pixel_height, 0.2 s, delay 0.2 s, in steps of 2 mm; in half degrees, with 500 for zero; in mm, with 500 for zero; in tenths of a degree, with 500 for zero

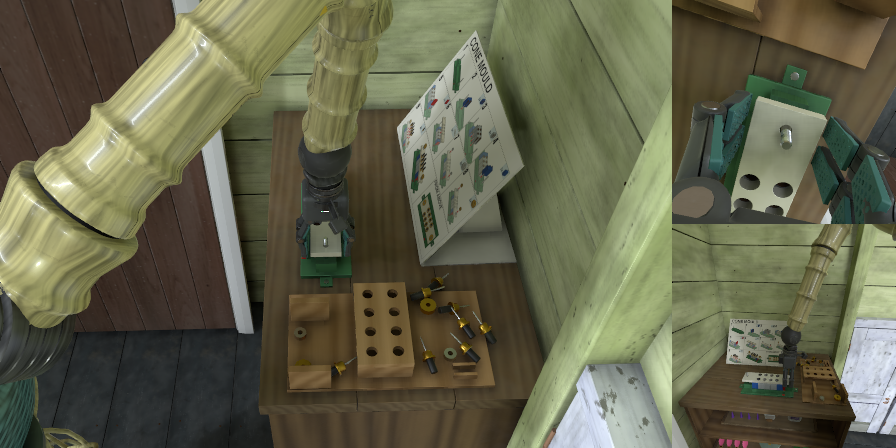R -18 957 821, 0 100 1, -100 0 -3, 68. Base. Camera 1852, 0 74 67, 100 0 0

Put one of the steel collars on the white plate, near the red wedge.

R324233464500498500500 B500500500
